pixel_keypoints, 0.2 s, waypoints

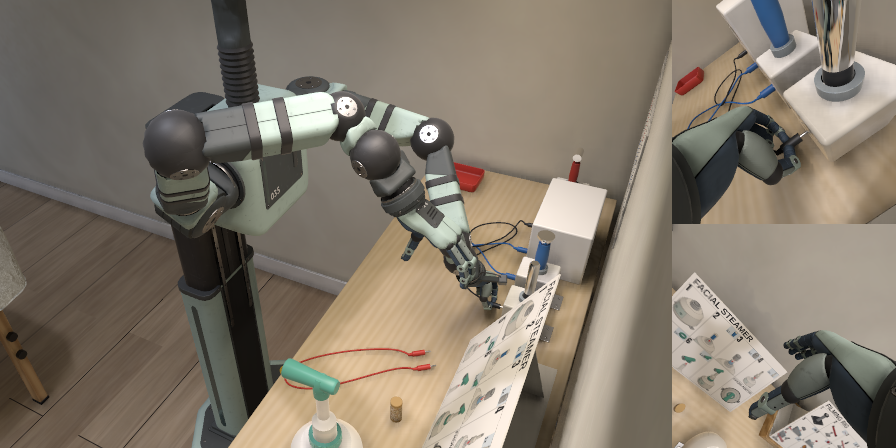R 153 62 928, 4 79 61, 88 26 -39, 81, tips 13 -10 103, 18 89 104, 3 90 105, -11 90 102. L 365 192 1431, 26 91 33, -46 42 -78, 1, tips 15 -29 90, 16 -47 92, 5 -38 52, -9 -37 47. Base. Camera 1073, -4 -79 -61

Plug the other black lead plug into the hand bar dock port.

R604463500568545500631573500 L647553498654623500657618496t502488495i503513491m500500500r500500500 B500500500
